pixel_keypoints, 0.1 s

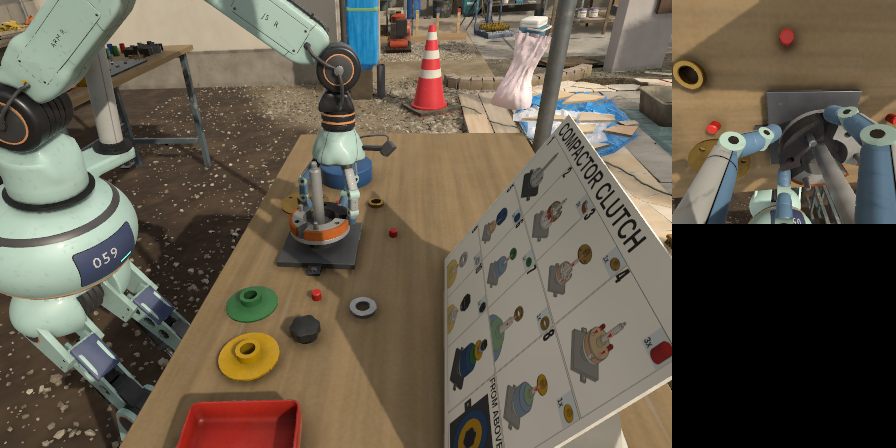R 5 -37 855, 1 89 45, -62 36 -70, 69, tips 0 -12 147, 50 29 147, -50 29 147. Base. Camera 480, -6 -85 -52

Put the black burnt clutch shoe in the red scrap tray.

R501381501516460503486485499i500500500m500500500
